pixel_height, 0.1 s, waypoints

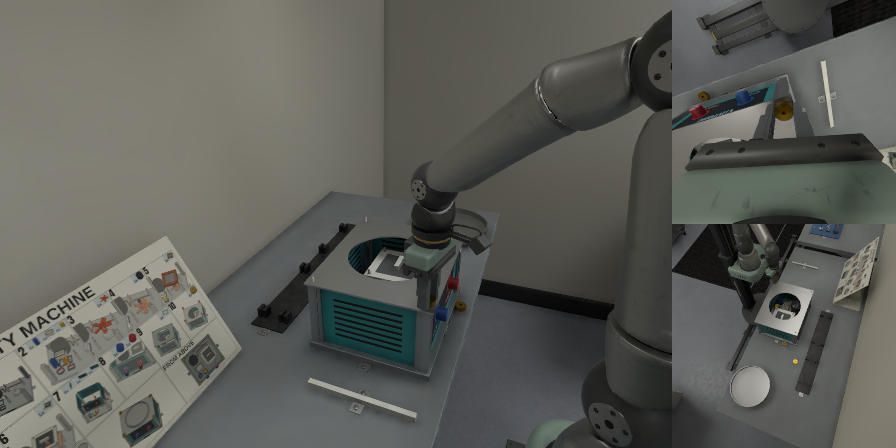R 147 478 642, 0 100 0, -61 0 -79, 25. Base. Camera 671, -2 44 90, 100 5 0

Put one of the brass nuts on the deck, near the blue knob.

R427298192500445500505 B500501500
